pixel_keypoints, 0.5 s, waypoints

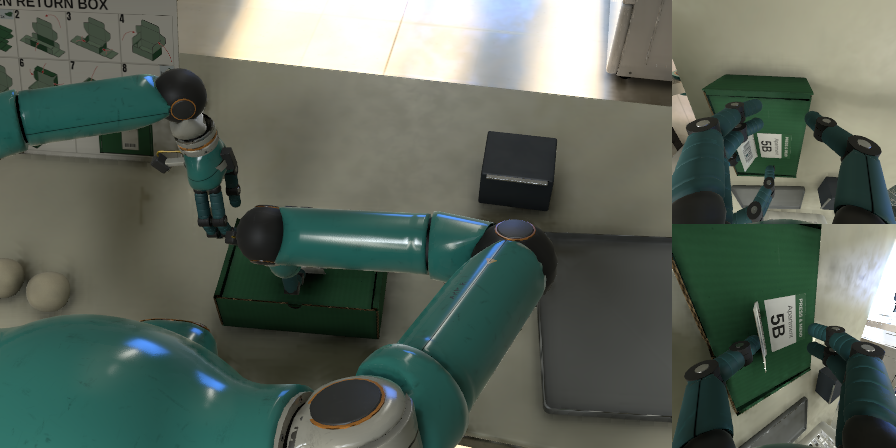R -53 42 1230, 14 12 98, 8 -99 11, 51, tips 0 -34 145, 12 34 147, -12 34 146. L -165 -15 1268, 19 67 72, 16 -74 65, 47, tips 0 32 145, 12 -32 147, -12 -31 146. Base. Camera 1061, -6 -66 -75

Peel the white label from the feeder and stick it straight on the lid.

R451516510463579504468506510t500497501i500500500m500500500 L370400500398459501388510499t500501500i500500500m500500500 B500500500
